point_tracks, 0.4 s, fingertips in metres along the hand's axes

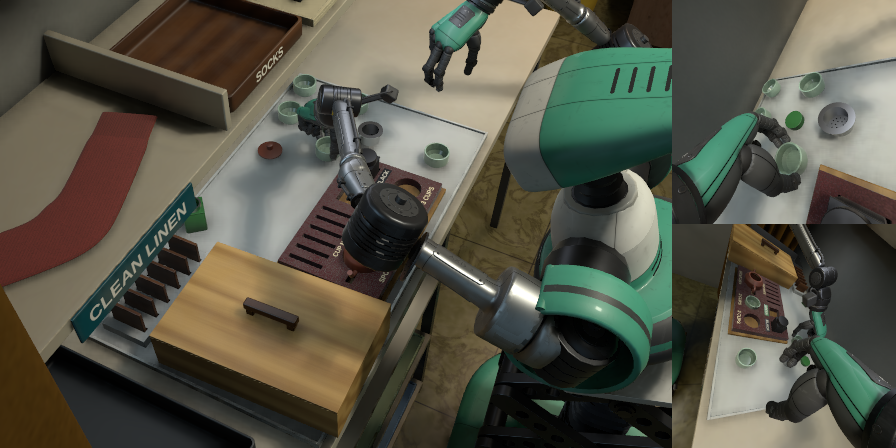R 223 -283 1445, 0 66 75, -83 41 -37, 62, tips 15 8 125, 24 85 125, 6 85 125, -10 40 66, -21 39 60. L -16 -161 1495, -1 65 76, 33 72 -61, 46, tips 15 -14 125, 24 -75 125, 6 -75 125, -10 -40 67, -21 -39 60. Base. Camera 1866, 0 -65 -76
0: (459.6, 21.0, 1.355)
1: (468.0, 67.8, 1.460)
2: (434.8, 82.4, 1.430)
3 thumb: (0.015, 0.008, 0.125)
4 index: (0.024, 0.085, 0.125)
5 middle: (0.006, 0.085, 0.125)
6 ring: (-0.010, 0.040, 0.066)
7 little: (-0.021, 0.039, 0.060)
10: (326.9, 94.4, 1.403)
11: (332.4, 152.6, 1.475)
12: (321.7, 130.8, 1.515)
13 thumb: (0.015, -0.014, 0.125)
14 index: (0.024, -0.075, 0.125)
15 middle: (0.006, -0.075, 0.125)
16 ring: (-0.010, -0.040, 0.067)
17 little: (-0.021, -0.039, 0.060)
base: (0.000, 0.000, 0.000)

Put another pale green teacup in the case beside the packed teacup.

0: (459.7, 21.0, 1.354)
1: (468.1, 67.7, 1.459)
2: (434.9, 82.4, 1.430)
6 ring: (-0.010, 0.040, 0.065)
7 little: (-0.021, 0.039, 0.059)
10: (327.4, 93.2, 1.402)
11: (331.4, 148.8, 1.478)
12: (323.4, 132.5, 1.508)
13 thumb: (0.016, -0.030, 0.123)
14 index: (0.023, -0.069, 0.124)
15 middle: (0.006, -0.069, 0.123)
16 ring: (-0.010, -0.040, 0.062)
17 little: (-0.020, -0.039, 0.057)
